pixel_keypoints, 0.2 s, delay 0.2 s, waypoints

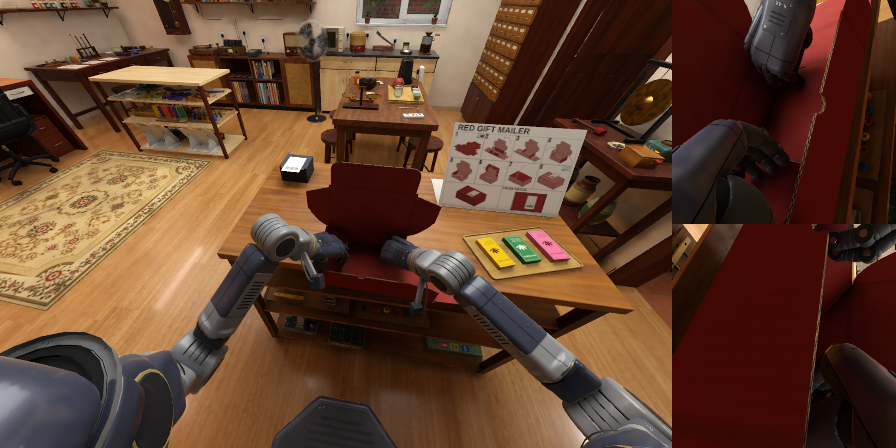R 179 104 676, 28 16 95, -88 -35 32, 0, tips 13 40 123, 20 52 126, 6 51 124, -13 49 122, -28 49 110. L -19 117 602, -5 63 78, -83 40 -38, 63, tips 15 -8 124, 21 -85 125, 4 -86 125, -14 -87 121, -28 -90 109. Base. Camera 1393, 0 -70 -71

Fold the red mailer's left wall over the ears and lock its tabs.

R555551521562557514553551519t508539477i498473485m499492496r501495497l500500500 L490527526475569533501557514t499499499i500500500m499500500r501503500l500501500 B500500500
